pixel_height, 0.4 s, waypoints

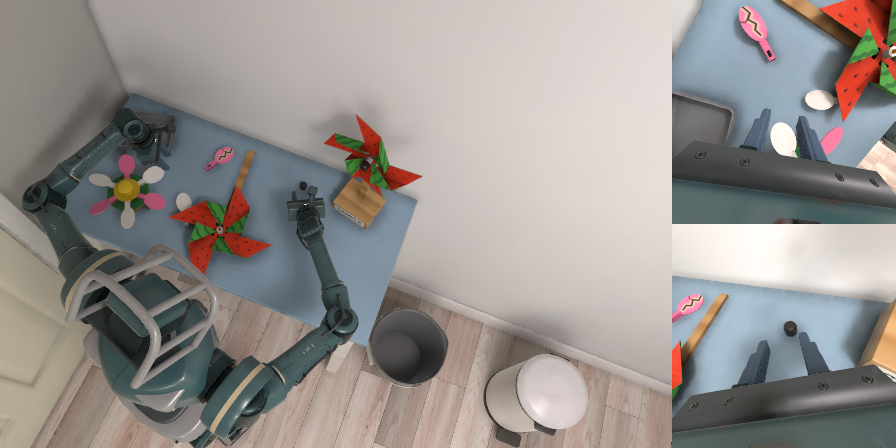R 23 1558 768, -12 58 81, 99 0 15, 42. L -393 1482 829, 28 96 1, 3 0 -100, 37. Base. Camera 1612, 8 92 39, 100 -8 0

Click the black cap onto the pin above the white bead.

R304192048500506499500 L165159130 B500500500
